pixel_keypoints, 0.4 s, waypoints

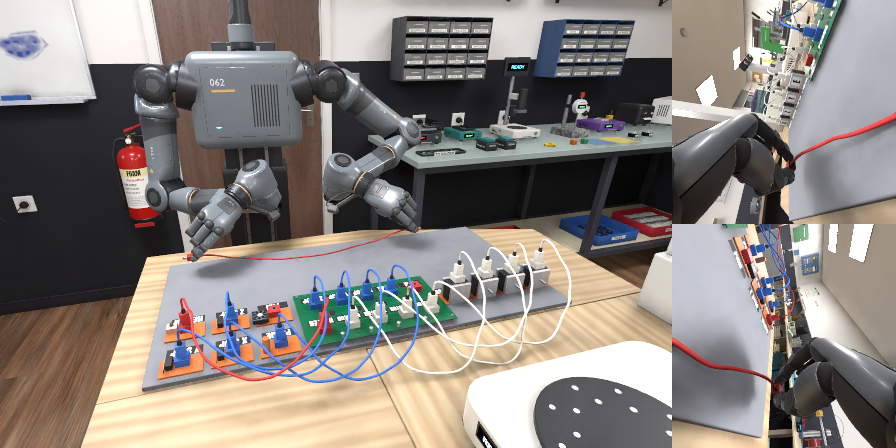R -300 60 817, -67 74 9, 2 14 -99, 0, tips 14 35 123, 24 58 125, 6 45 63, -14 43 56. L 183 2 937, 69 58 43, -47 -9 88, 0, tips 15 -35 123, 24 -58 125, 6 -45 63, -14 -42 56. Base. Camera 444, -1 -91 -41

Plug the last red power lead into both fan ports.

R386447443363522456359524464t503512496i499489495m500500500r500499500 L551427468571485469575486476t502488497i499512496m500500500r500499500 B500500500
